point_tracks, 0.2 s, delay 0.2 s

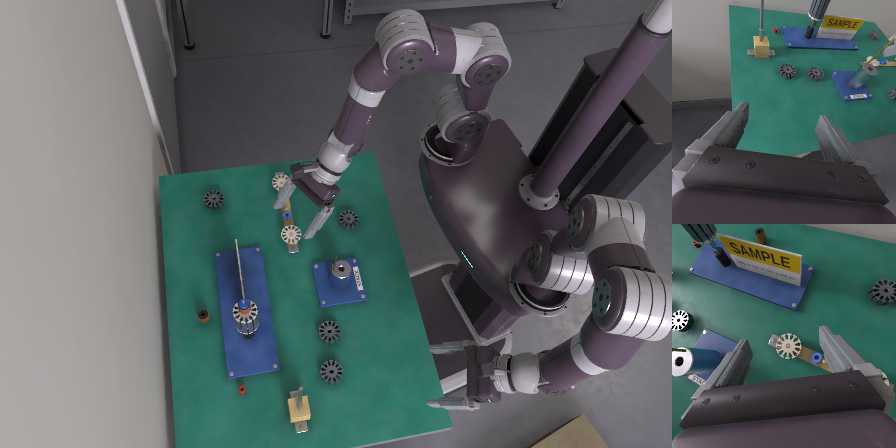R -95 -13 1319, -52 74 42, -69 -66 31, 94. L 195 296 1127, -83 17 53, 12 -88 47, 94. Base. Camera 1225, 8 -50 -86
0: (320.3, 176.4, 1.268)
1: (310.4, 233.7, 1.301)
2: (277.3, 201.2, 1.337)
10: (494.8, 372.8, 1.063)
11: (436.1, 346.1, 1.154)
12: (433.6, 404.3, 1.101)
base: (0.000, 0.000, 0.000)

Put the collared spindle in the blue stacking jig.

0: (320.4, 178.1, 1.274)
1: (310.4, 235.1, 1.306)
2: (277.5, 202.7, 1.342)
10: (493.8, 373.9, 1.069)
11: (435.5, 347.3, 1.160)
12: (432.9, 405.3, 1.106)
